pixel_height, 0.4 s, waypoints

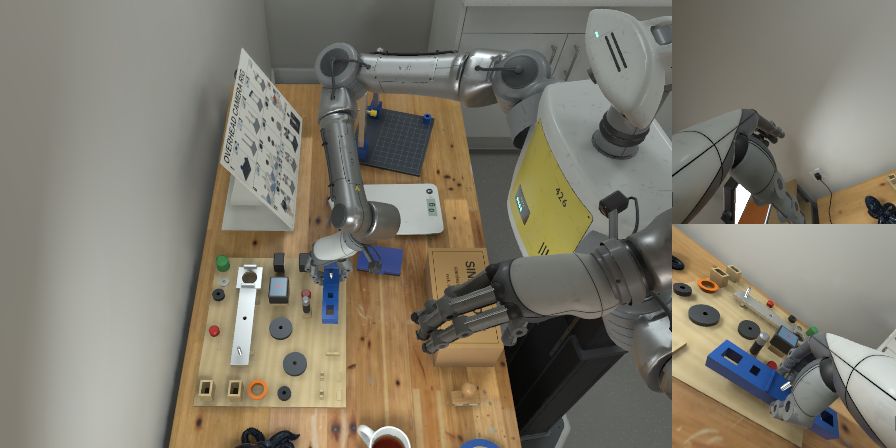R -17 1158 693, 4 100 0, -100 4 4, 30, tips 14 26 134, 26 72 136, 7 72 135, -11 44 64. L 144 570 278, -48 87 -11, 86 49 15, 104, tips 9 10 133, 25 -112 135, 6 -113 135, -11 -113 131. Base. Camera 1229, 0 81 59, 100 0 0

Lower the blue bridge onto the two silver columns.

R331252138501541501485t503532489i498483495m499487495r500501497 L469326659 B500500500
